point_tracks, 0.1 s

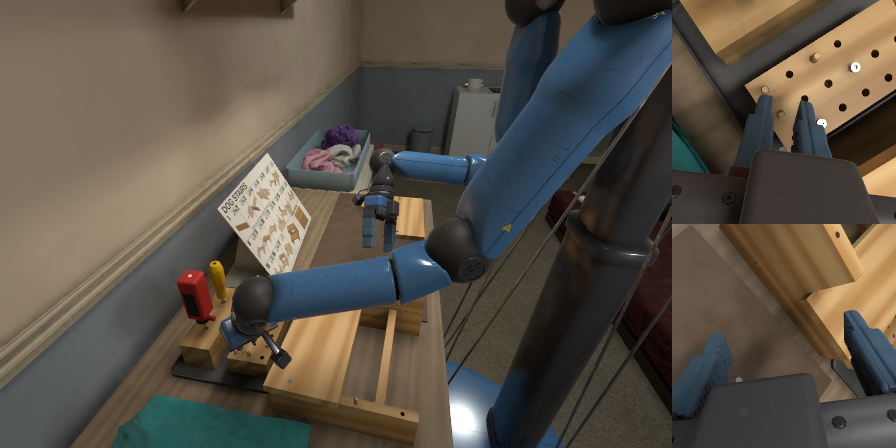R 111 56 880, -7 99 -15, -60 -16 -78, 94. L -190 240 711, -29 53 79, 80 -32 51, 20. Base. Camera 681, 0 -85 -52
0: (380.3, 199.2, 0.898)
1: (388.6, 247.0, 0.924)
2: (366.4, 242.0, 0.835)
10: (249.5, 320.4, 0.616)
11: (252.8, 333.5, 0.722)
12: (234.9, 342.9, 0.701)
base: (0.000, 0.000, 0.000)

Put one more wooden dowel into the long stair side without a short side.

0: (380.5, 199.2, 0.897)
1: (388.8, 246.9, 0.924)
2: (366.6, 242.0, 0.834)
10: (250.2, 322.2, 0.620)
11: (253.1, 335.2, 0.725)
12: (235.2, 344.6, 0.704)
